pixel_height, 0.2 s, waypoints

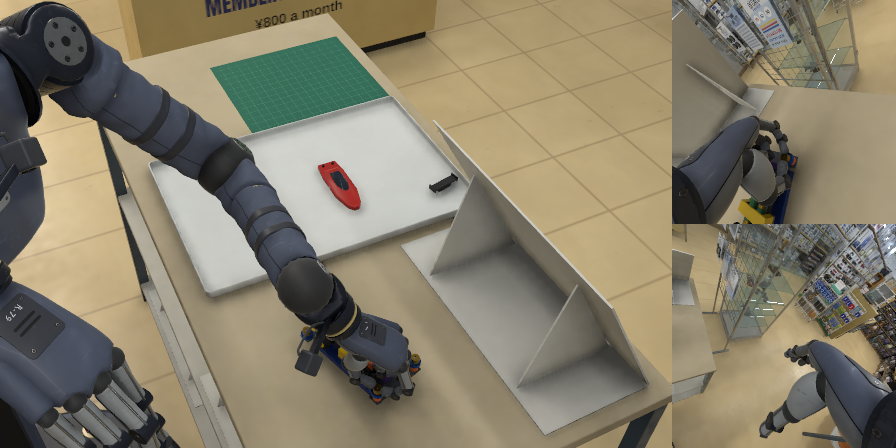R -190 542 341, 0 100 0, 90 0 -43, 96, tips 15 -12 123, 21 106 124, 4 106 125, -13 107 122, -28 104 102. L 63 966 646, 0 100 0, -99 0 12, 1, tips 13 -34 106, 23 -56 108, 7 -45 70, -10 -42 63, -21 -40 56. Base. Camera 1010, 0 70 71, 100 0 0

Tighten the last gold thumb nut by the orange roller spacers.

R093412468t500500500 L378389043500500500503t499502500i501496499m500500499r500500500l500500500 B500500500
